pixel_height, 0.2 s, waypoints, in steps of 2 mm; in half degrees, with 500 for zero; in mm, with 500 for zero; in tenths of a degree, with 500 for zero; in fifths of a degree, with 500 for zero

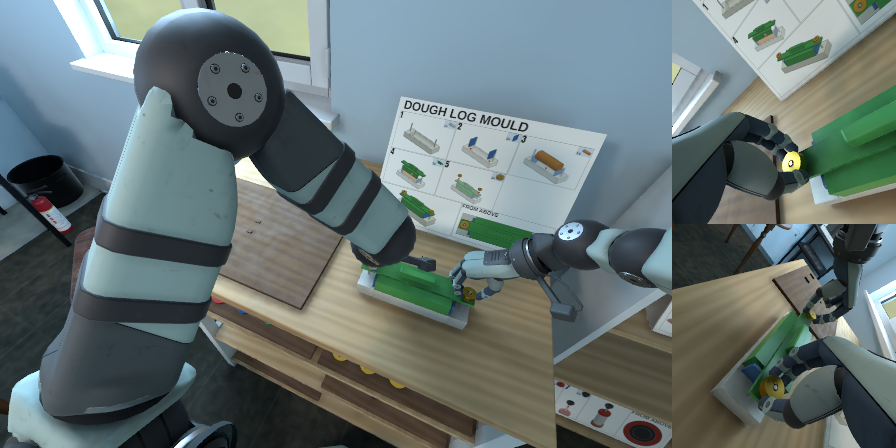R 247 499 289, -1 100 0, -91 -1 41, 19, tips 12 20 104, 21 52 105, 5 52 105, -9 37 47. L 72 496 363, 0 100 1, -5 1 -100, 19, tips 13 -23 105, 20 -54 106, 5 -55 105, -9 -34 51. Base. Head 24 47. Camera 1400, 0 73 68, 100 0 0

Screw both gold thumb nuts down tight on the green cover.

R467291450500500500485t502514496i498491497m500497499r500500500 L371258452500508499485t500485496i499508498m500508497r500499498 B500500500
